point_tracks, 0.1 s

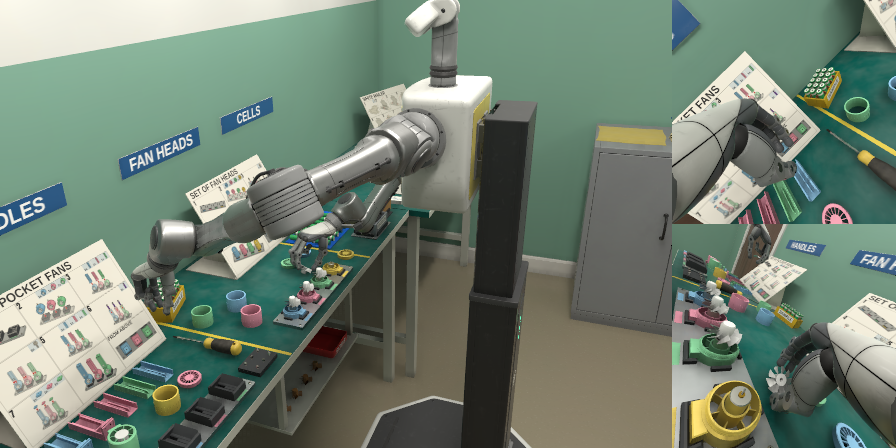R -92 129 1812, -25 96 14, -87 -16 -47, 40, tips 14 21 134, 25 78 135, 7 78 135, -11 44 71. L -400 188 1343, 4 92 40, 79 22 -57, 22, tips 15 -32 134, 26 -69 135, 7 -70 135, -11 -44 71. Base. Camera 863, -4 -92 -40
0: (314.8, 227.4, 1.795)
1: (313.9, 265.9, 1.826)
2: (296.5, 263.4, 1.797)
3: (0.014, 0.021, 0.134)
4: (0.025, 0.078, 0.135)
5: (0.007, 0.078, 0.135)
6: (-0.011, 0.044, 0.071)
10: (151.7, 258.5, 1.295)
11: (165.9, 308.0, 1.331)
12: (154.6, 302.5, 1.355)
13: (0.015, -0.032, 0.134)
14: (0.026, -0.069, 0.135)
15: (0.007, -0.070, 0.135)
16: (-0.011, -0.044, 0.071)
base: (0.000, 0.000, 0.000)

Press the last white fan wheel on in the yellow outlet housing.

0: (314.8, 228.3, 1.796)
1: (310.9, 266.4, 1.822)
2: (298.9, 264.6, 1.802)
3: (0.015, 0.025, 0.134)
4: (0.025, 0.073, 0.135)
5: (0.007, 0.073, 0.135)
6: (-0.011, 0.044, 0.072)
10: (151.5, 258.5, 1.295)
11: (165.7, 308.0, 1.331)
12: (154.4, 302.6, 1.355)
14: (0.026, -0.070, 0.135)
15: (0.007, -0.069, 0.135)
